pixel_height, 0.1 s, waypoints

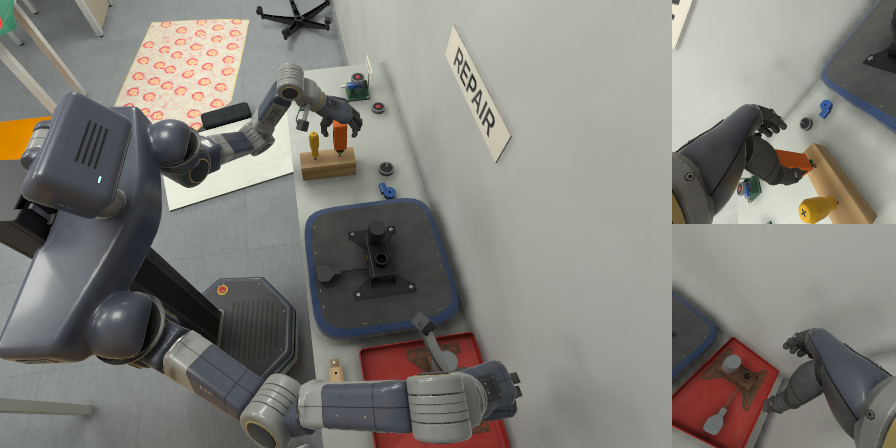R 215 678 63, 0 100 1, 97 0 24, 88, tips 15 -5 124, 20 98 126, 4 98 125, -13 99 122, -28 99 105. L -4 799 760, 4 98 18, -100 3 1, 68, tips 15 -5 124, 21 -87 125, 4 -89 125, -12 -89 122, -28 -90 109. Base. Camera 1039, -2 87 49, 100 2 0

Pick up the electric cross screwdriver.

R467382360500500499501t500500500m500500501r500500500l500500501 L339115265484486502496t500498500i500501500m500501500r500501500l500500500 B500500500
